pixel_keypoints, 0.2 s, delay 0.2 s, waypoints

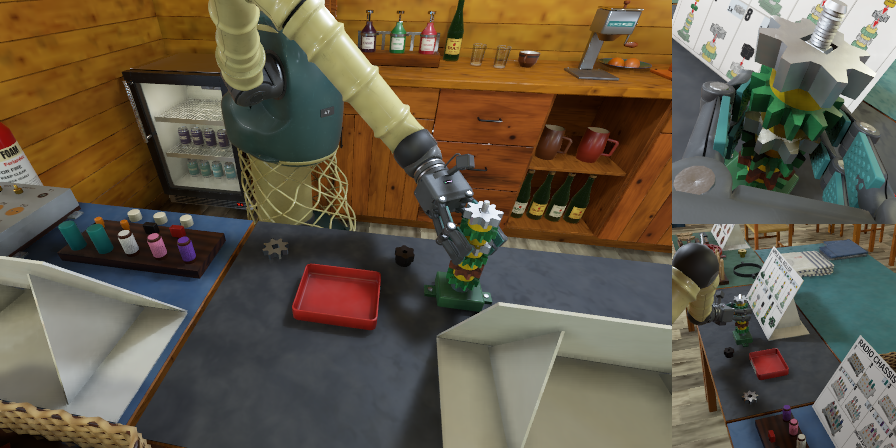R 236 35 566, 33 80 -50, -94 21 -28, 57. Camera 500, 0 -80 -60

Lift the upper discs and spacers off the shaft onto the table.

R605442490655516487623529491
